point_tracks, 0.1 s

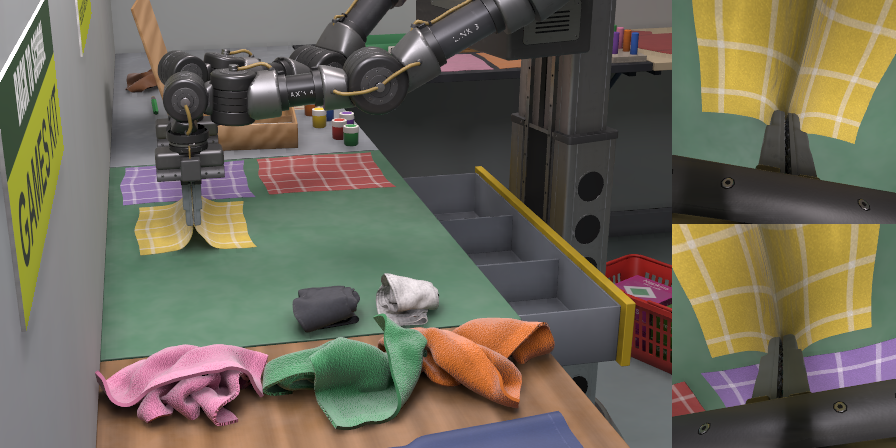R -272 -77 1935, 2 94 35, -98 8 -16, 2. L -241 -11 1751, 2 94 34, 98 -7 16, 2. Base. Camera 1437, -1 -94 -34
0: (185.1, 119.1, 1.893)
1: (195.4, 181.1, 1.937)
2: (183.7, 182.0, 1.933)
10: (187.8, 147.9, 1.711)
11: (198.8, 216.0, 1.753)
12: (185.8, 216.9, 1.749)
base: (0.000, 0.000, 0.000)

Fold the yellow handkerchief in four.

0: (183.9, 105.3, 1.884)
1: (194.0, 168.0, 1.928)
2: (183.1, 168.7, 1.924)
10: (186.6, 132.8, 1.702)
11: (197.2, 201.6, 1.744)
12: (185.3, 202.5, 1.740)
